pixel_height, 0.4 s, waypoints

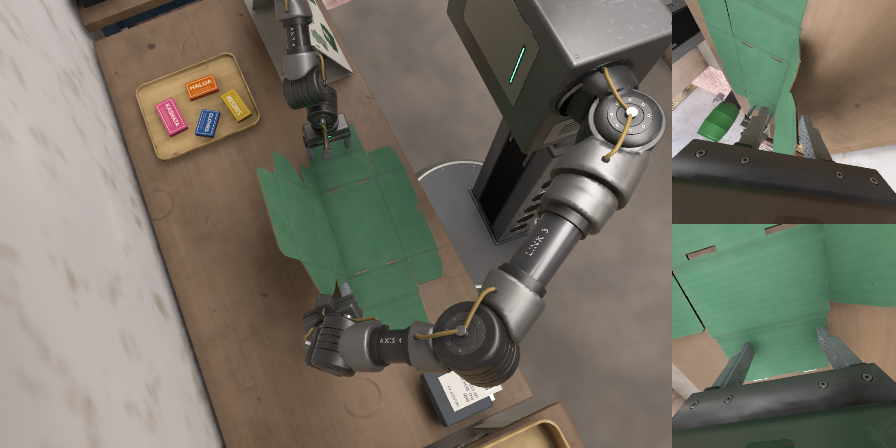R -101 1310 696, 0 100 0, -95 0 -30, 88. L -75 1155 267, 0 74 67, -91 27 -31, 44. Base. Camera 1325, -6 94 35, 100 6 0

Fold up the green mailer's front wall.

R328150001500500500500 L334304183500500499500 B500500499
